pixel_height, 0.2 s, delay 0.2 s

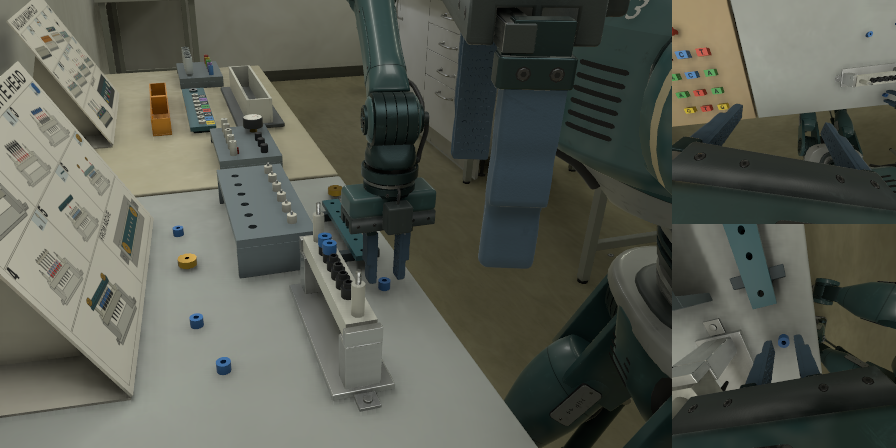R 66 431 707, 0 100 0, 96 0 26, 28. L 73 116 277, 0 100 0, 7 0 100, 110. Base. Camera 458, 0 46 89, 100 0 0

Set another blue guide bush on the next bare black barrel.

R384277015500500500500 L485177341
